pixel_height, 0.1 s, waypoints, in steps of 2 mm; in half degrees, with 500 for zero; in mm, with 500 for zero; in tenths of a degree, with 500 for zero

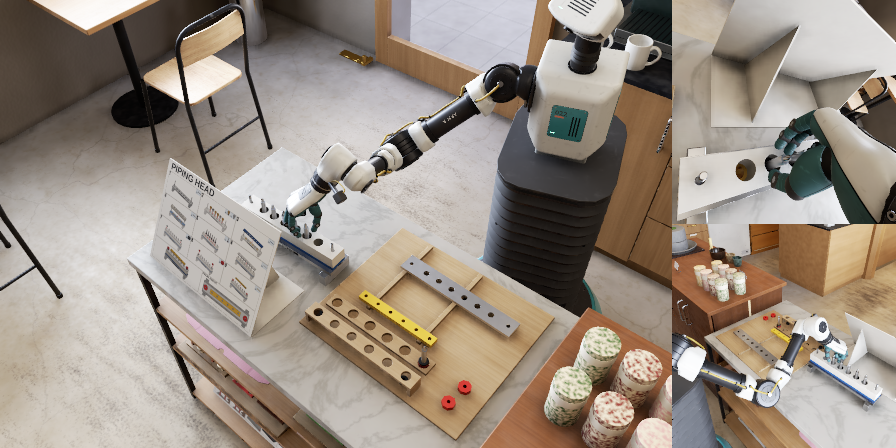R -152 1245 1165, 1 100 -3, -98 1 -21, 27, tips 15 26 124, 24 68 126, 6 67 125, -10 41 65, -21 39 59. Base. Camera 2160, -4 73 69, 100 6 0

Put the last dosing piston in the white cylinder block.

R307223474500500500502t500499500i500501500m500500500r500499501l500500499 B501500500
